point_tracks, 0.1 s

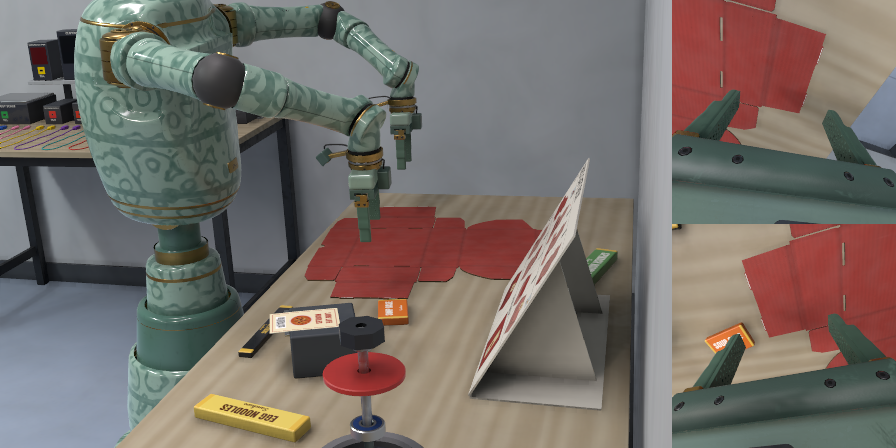R 66 0 1740, 9 92 39, 20 -40 89, 96. L 167 -154 2205, 6 97 24, 20 -25 95, 96. Base. Camera 686, -7 -95 -31
0: (364.5, 164.5, 1.693)
1: (364.1, 235.8, 1.688)
2: (374.2, 211.4, 1.792)
10: (401.4, 110.4, 2.176)
11: (406.4, 155.3, 2.259)
12: (400.2, 164.0, 2.150)
base: (0.000, 0.000, 0.000)

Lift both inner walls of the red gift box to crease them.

0: (365.8, 187.4, 1.706)
1: (365.6, 258.0, 1.702)
2: (375.7, 232.9, 1.804)
10: (401.7, 128.4, 2.190)
11: (406.6, 172.5, 2.274)
12: (400.5, 181.9, 2.164)
